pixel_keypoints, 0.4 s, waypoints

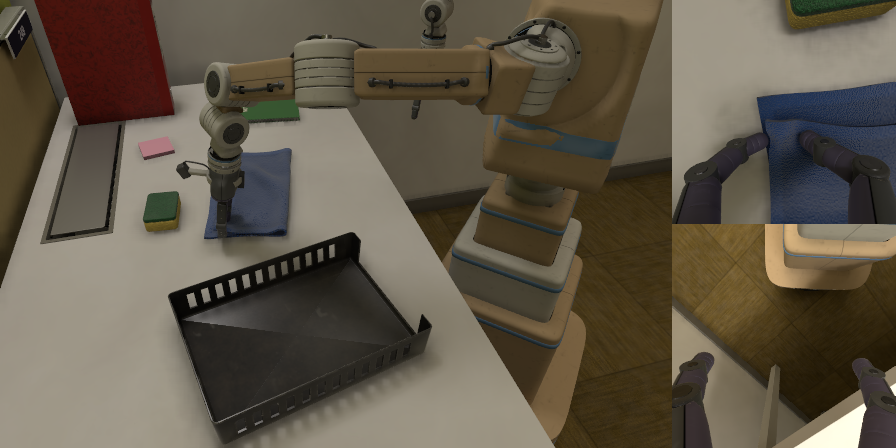R 237 -321 1331, 0 77 64, -50 55 -67, 126, tips 0 -74 146, 0 74 147. L -225 0 1021, -14 73 67, -3 -68 73, 29, tips 0 23 145, 0 -23 146. Camera 672, 0 -77 -64

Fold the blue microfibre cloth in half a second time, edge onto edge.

R594251500598302500577334500i500500500 L390427504390491494389501515t500479492i500530488
